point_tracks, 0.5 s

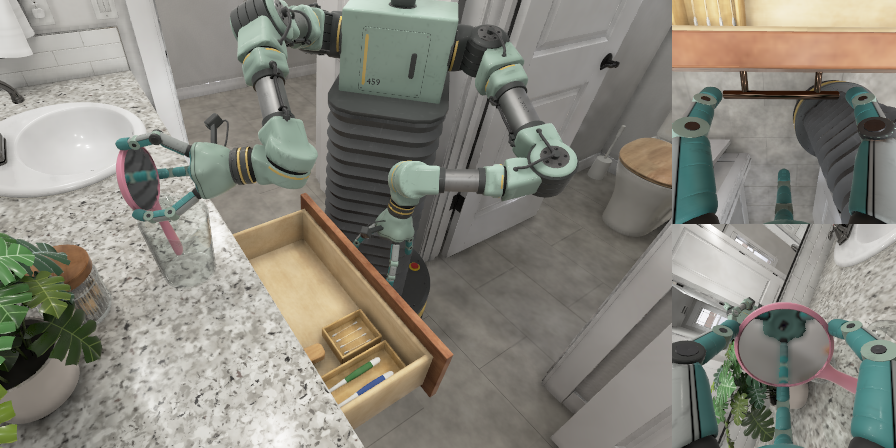R -310 -74 639, -99 11 5, 12 73 67, 108, tips 0 -63 147, 55 30 147, -53 29 147. L 123 88 999, -16 78 60, -88 -39 27, 142, tips 0 82 147, 71 -41 147, -71 -41 147. Camera 1516, 4 -74 -67
0: (216.2, 168.3, 0.634)
1: (125.1, 143.0, 0.596)
2: (160.0, 207.2, 0.682)
3: (0.000, -0.063, 0.147)
4: (0.055, 0.030, 0.147)
5: (-0.053, 0.029, 0.147)
10: (395.4, 220.6, 0.927)
11: (354.8, 244.8, 1.021)
12: (413.3, 271.3, 0.977)
13: (0.000, 0.082, 0.147)
14: (0.071, -0.041, 0.147)
15: (-0.071, -0.041, 0.147)

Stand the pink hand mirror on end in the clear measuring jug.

0: (221.7, 188.8, 0.661)
1: (137.2, 168.6, 0.628)
2: (164.8, 221.0, 0.704)
3: (0.000, -0.048, 0.148)
4: (0.028, 0.017, 0.146)
5: (-0.028, 0.018, 0.145)
10: (395.5, 220.4, 0.927)
11: (354.9, 244.7, 1.021)
12: (413.3, 271.2, 0.977)
